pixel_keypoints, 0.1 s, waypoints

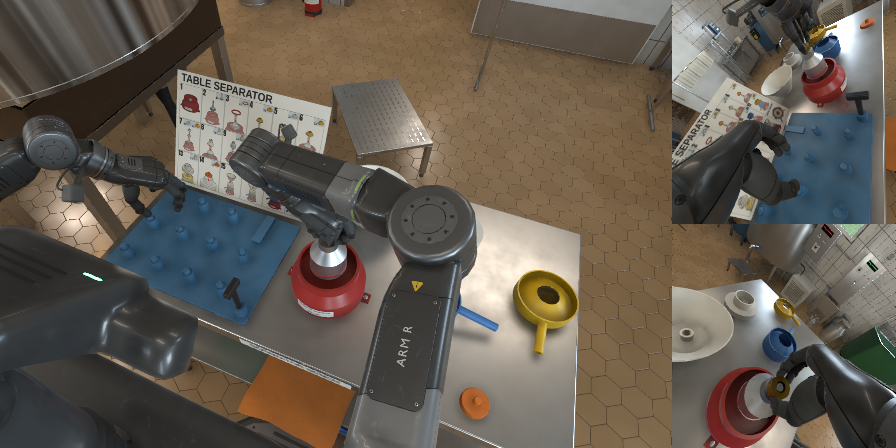R -17 21 762, -1 61 80, 98 16 -11, 27, tips 16 26 124, 24 68 125, 6 67 124, -10 43 56, -22 42 51. L -355 -33 798, -1 60 80, -92 30 -24, 42, tips 15 -18 125, 23 -75 126, 6 -75 125, -10 -40 66, -22 -39 59. Base. Camera 810, 1 -61 -79

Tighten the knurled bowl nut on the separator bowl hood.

R489452499483510502497520496t503514497i499491498m500496499r500500500l500500500 L303411500310481500342468500t500500499i500500500m500500500r500499500l501500499 B500501500
